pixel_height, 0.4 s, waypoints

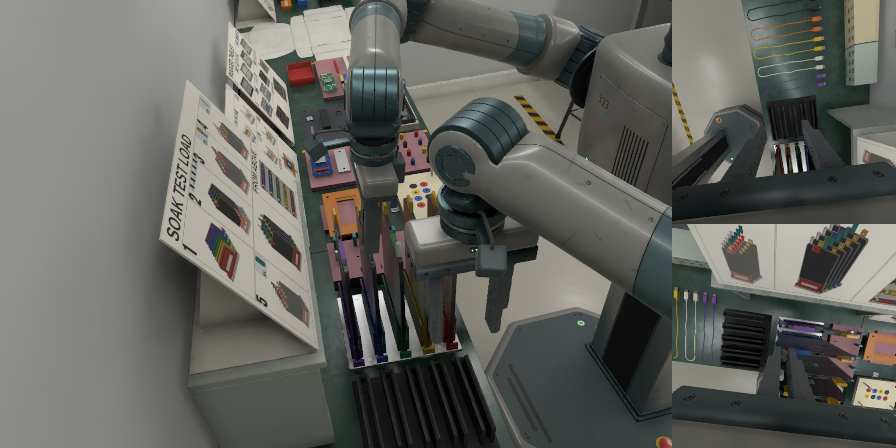R -9 593 634, -9 100 -1, -13 -1 99, 11. L 98 539 415, 0 100 0, -99 0 -14, 60. Camera 893, -7 65 75, 99 11 0

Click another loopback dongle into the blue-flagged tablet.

R370243297500500500489 L463324355
